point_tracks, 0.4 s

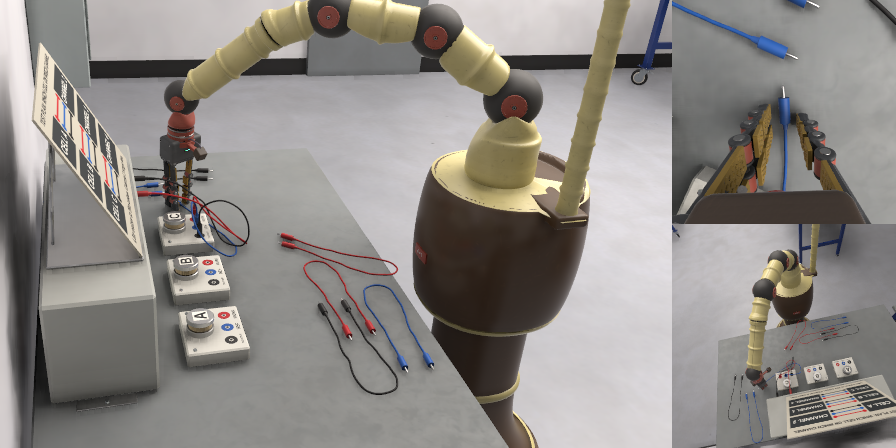R -398 -64 1929, -13 84 53, 67 -32 67, 29. Base. Camera 1736, 8 -88 -48
0: (179.1, 155.8, 1.865)
1: (170.1, 200.5, 1.912)
2: (185.8, 194.8, 1.945)
base: (0.000, 0.000, 0.000)

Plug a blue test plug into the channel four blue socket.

0: (179.1, 155.9, 1.865)
1: (174.7, 198.9, 1.922)
2: (181.2, 196.5, 1.936)
